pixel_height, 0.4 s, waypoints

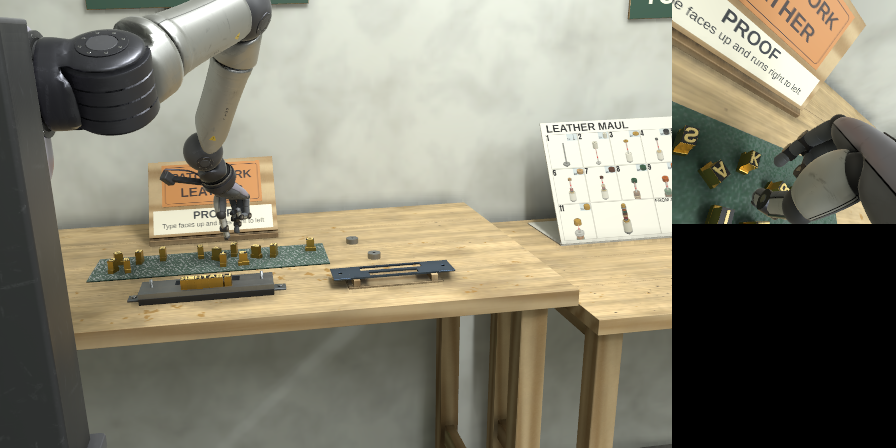R -219 375 1269, 0 100 -1, 36 0 93, 15, tips 13 19 105, 13 59 106, 5 36 62, -8 34 56. Base. Camera 435, -1 28 96, 100 3 0

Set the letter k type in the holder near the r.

R232226060500458500501t500500500i500500500m500500500r500500500
